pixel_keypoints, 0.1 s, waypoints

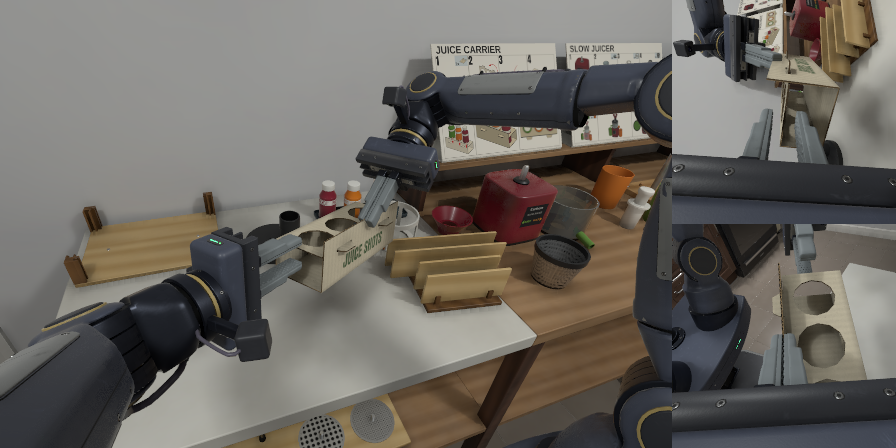R 48 -11 524, -46 83 -30, -82 -28 50, 1. L -57 38 451, 56 -29 78, -4 93 37, 22. Base. Camera 569, 5 -83 -56

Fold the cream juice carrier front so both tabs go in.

R567392510533489525523484522 L359619460445597485434501473 B500500500
